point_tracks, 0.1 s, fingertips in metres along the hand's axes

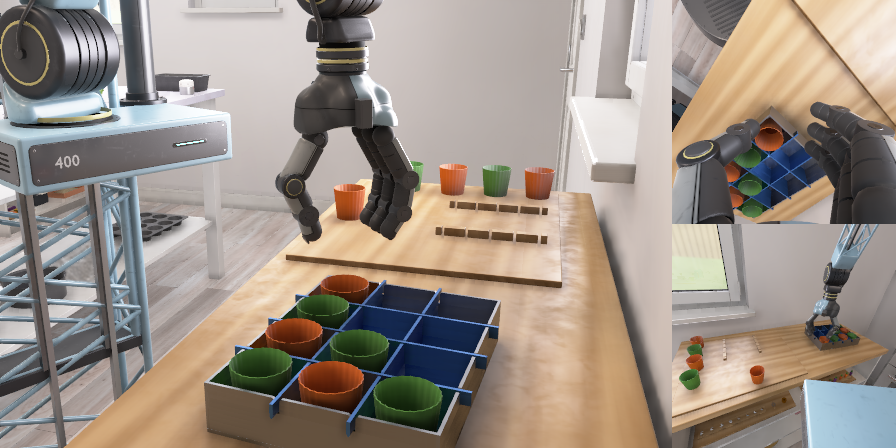R 12 -6 834, 2 95 30, 92 -14 36, 64, tips 0 -45 176, 30 43 178, 0 43 179, -30 43 178. Camera 356, 0 -96 -29
0: (342.8, 119.9, 0.798)
1: (312.5, 222.9, 0.819)
2: (376.2, 213.6, 0.849)
3 thumb: (0.000, -0.045, 0.176)
4 index: (0.030, 0.043, 0.178)
5 middle: (0.000, 0.043, 0.179)
6 ring: (-0.030, 0.043, 0.178)

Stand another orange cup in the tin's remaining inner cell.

0: (344.3, 114.0, 0.853)
1: (315.3, 210.6, 0.874)
2: (375.7, 202.3, 0.905)
5 middle: (0.000, 0.044, 0.179)
